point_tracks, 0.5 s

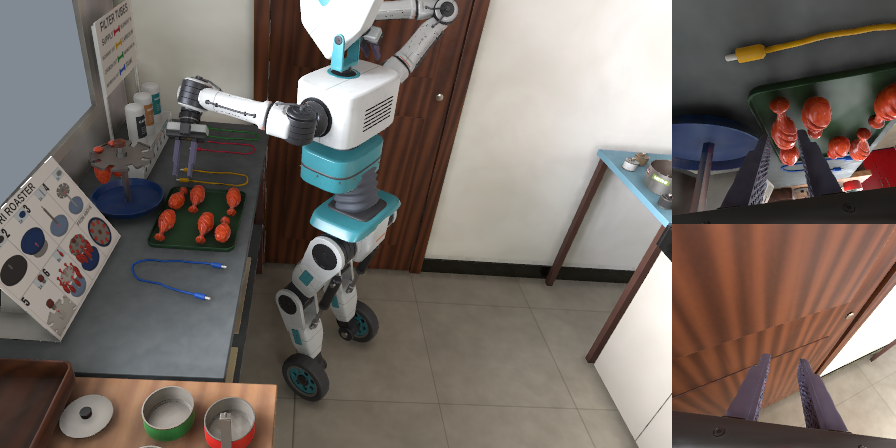R 140 -650 1965, 28 25 93, 86 37 -36, 36. L -507 -168 1690, -8 99 -15, 100 9 4, 35. Base. Camera 1793, 10 -81 -58
0: (364.3, 35.4, 1.854)
1: (365.0, 51.9, 1.975)
2: (377.9, 55.5, 1.955)
10: (186.0, 137.2, 1.708)
11: (189.9, 172.8, 1.691)
12: (173.1, 171.3, 1.689)
base: (0.000, 0.000, 0.000)

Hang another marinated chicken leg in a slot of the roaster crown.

0: (364.2, 35.4, 1.854)
1: (365.0, 51.9, 1.975)
2: (377.9, 55.5, 1.955)
10: (187.1, 150.0, 1.734)
11: (190.6, 185.3, 1.717)
12: (174.1, 183.7, 1.715)
